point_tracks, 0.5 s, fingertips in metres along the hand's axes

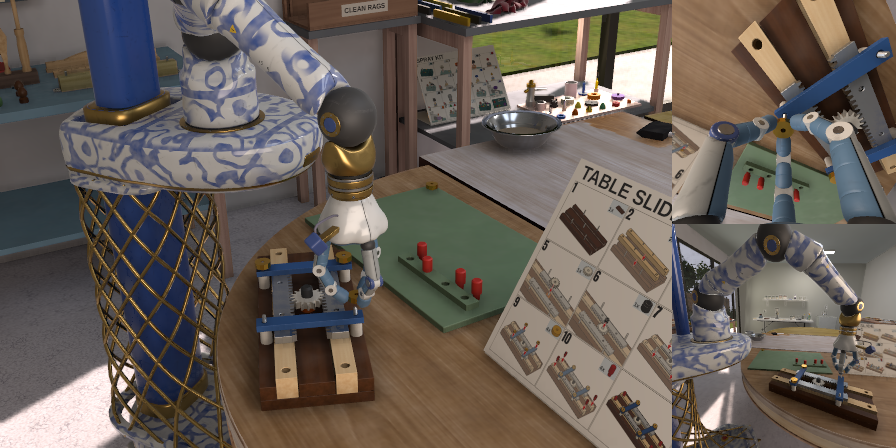R 28 94 1123, 6 90 43, -48 -35 81, 18, tips 0 -17 146, 15 8 146, -15 8 146. Base. Camera 1426, -4 -90 -42
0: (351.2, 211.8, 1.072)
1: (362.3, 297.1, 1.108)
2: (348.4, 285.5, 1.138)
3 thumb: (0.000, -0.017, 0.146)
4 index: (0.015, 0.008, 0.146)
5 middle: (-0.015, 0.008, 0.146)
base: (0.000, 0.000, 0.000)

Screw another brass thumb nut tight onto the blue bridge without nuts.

0: (348.6, 218.2, 1.073)
1: (356.5, 300.8, 1.115)
2: (348.2, 293.5, 1.134)
3 thumb: (0.000, -0.004, 0.139)
4 index: (0.000, -0.003, 0.137)
5 middle: (0.001, -0.002, 0.136)
